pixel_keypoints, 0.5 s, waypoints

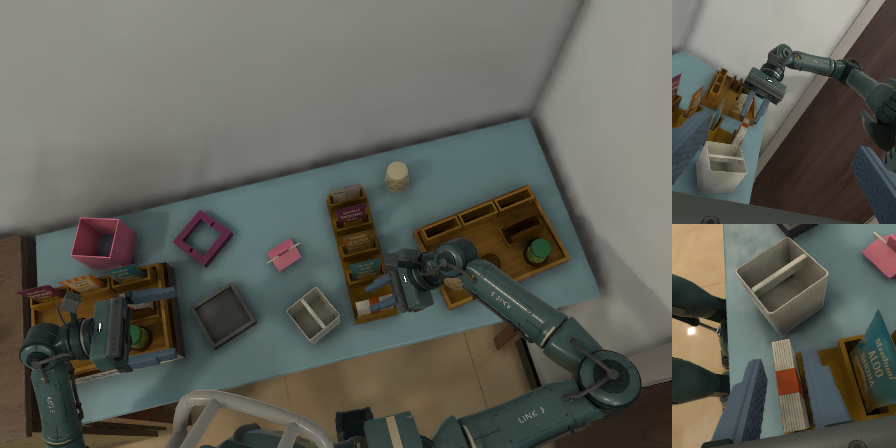R 76 145 1144, -64 41 65, -23 -91 35, 29. L -281 166 976, 98 -18 7, 18 75 -64, 110. Base. Camera 1236, -7 -35 -93

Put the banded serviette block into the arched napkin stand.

R579585536539630535534602532 L262666500 B500500500
